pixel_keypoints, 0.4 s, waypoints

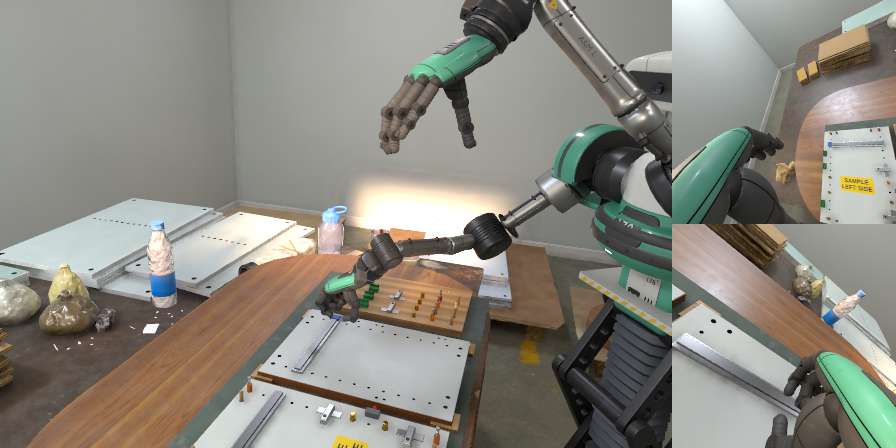R 4 229 1208, -3 94 34, -91 -17 38, 13, tips 18 27 106, 18 65 108, 6 43 74, -10 40 66, -22 39 59. L 124 -111 673, -2 94 33, 97 -6 23, 96, tips 15 12 123, 21 -106 124, 4 -106 125, -13 -107 122, -28 -104 102. Base. Camera 884, 2 -94 -33

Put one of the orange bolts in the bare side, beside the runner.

R533550543536617542527613542t499501500i500498499m500500500r500500500l500500500 L599233501631373501551376501 B500500500
